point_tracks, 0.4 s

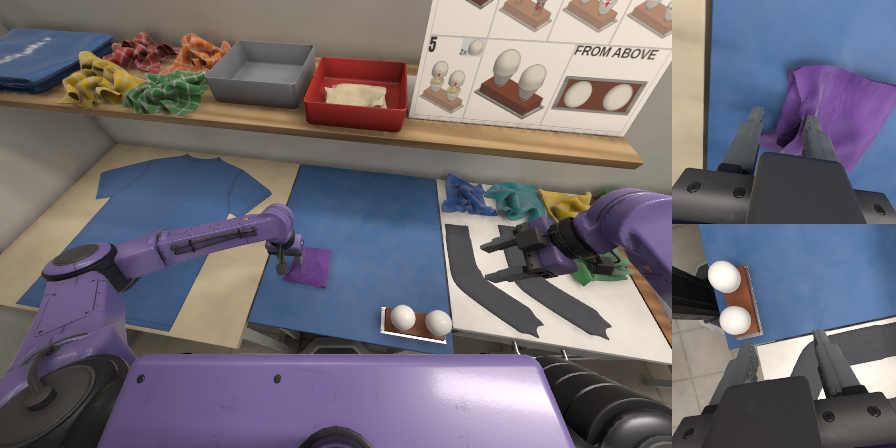R 336 82 482, -41 42 81, 20 -82 53, 60. L -141 109 708, 2 54 84, 100 5 -5, 43. Base. Head 0 57. Camera 696, 0 -54 -84
0: (558.9, 241.5, 0.385)
1: (494.4, 279.0, 0.461)
2: (488.0, 245.1, 0.503)
10: (282.5, 239.4, 0.607)
11: (300.4, 258.2, 0.707)
12: (280.8, 257.0, 0.710)
base: (0.000, 0.000, 0.000)
head: (0.000, 1.001)

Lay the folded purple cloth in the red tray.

0: (558.9, 241.5, 0.385)
1: (494.4, 279.0, 0.461)
2: (488.1, 245.1, 0.503)
10: (285.6, 239.2, 0.606)
11: (303.1, 258.2, 0.705)
12: (283.4, 256.9, 0.708)
head: (0.002, 1.002)
